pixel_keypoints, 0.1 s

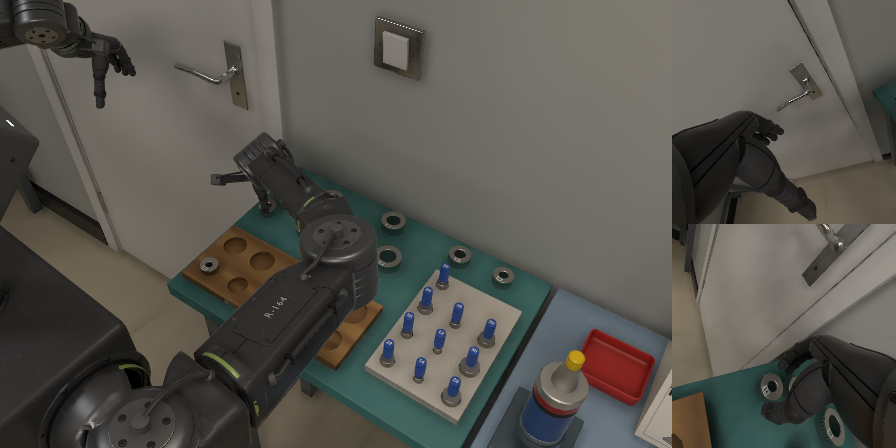R -132 -48 1164, 0 70 72, -3 -72 70, 45, tips 13 10 104, 20 68 105, 6 68 105, -9 34 55, -18 32 50. L -372 -232 1029, 0 70 72, -25 69 -68, 81, tips 13 10 103, 18 -89 104, 3 -90 105, -11 -90 102, -24 -88 86. Base. Camera 846, 0 -69 -72

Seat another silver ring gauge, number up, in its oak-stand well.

R424387503429479502431441505t500500500i500500500m500500500r500500500l500500500 L260194500 B500500500
